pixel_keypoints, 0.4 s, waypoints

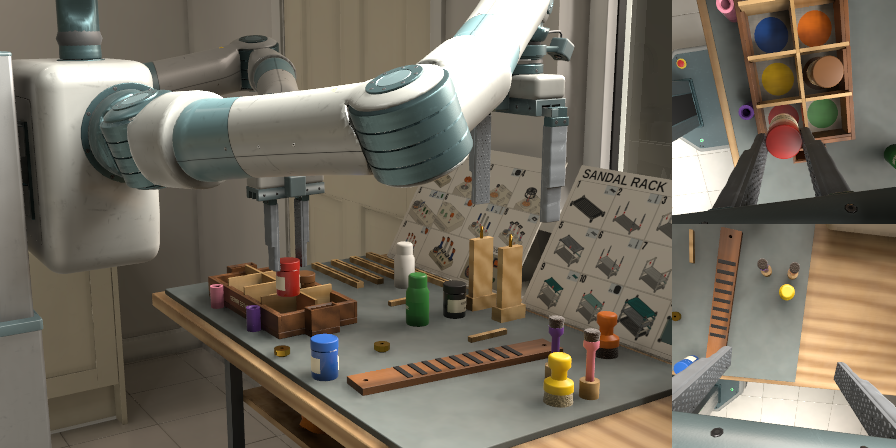R 230 -27 1170, 2 98 22, 48 18 -86, 128. L -85 66 1587, 2 98 22, 85 -13 50, 42. Base. Camera 541, -1 -98 -22

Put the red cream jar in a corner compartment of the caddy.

L449484505466579504438586506 B500500500
